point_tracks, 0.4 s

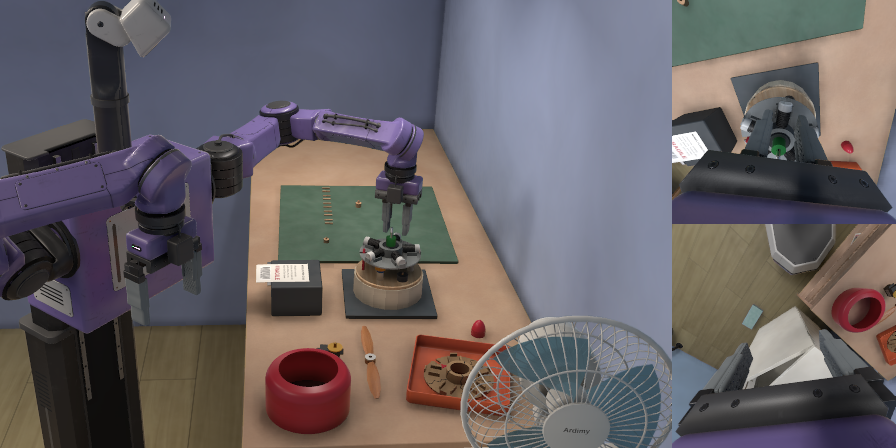R -250 111 1229, -3 89 45, 57 -36 74, 94. L 135 6 1863, -3 89 45, 95 16 -26, 33. Base. Camera 1803, 3 -89 -45
0: (160.6, 226.1, 1.175)
1: (137.1, 315.3, 1.187)
2: (193.0, 282.5, 1.271)
10: (398.7, 176.8, 1.808)
11: (406.7, 227.9, 1.856)
12: (383.8, 223.9, 1.870)
base: (0.000, 0.000, 0.000)

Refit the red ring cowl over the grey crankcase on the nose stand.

0: (160.4, 226.2, 1.174)
1: (137.0, 315.4, 1.187)
2: (192.9, 282.5, 1.271)
10: (394.0, 148.2, 1.731)
11: (411.4, 203.7, 1.773)
12: (369.9, 196.9, 1.797)
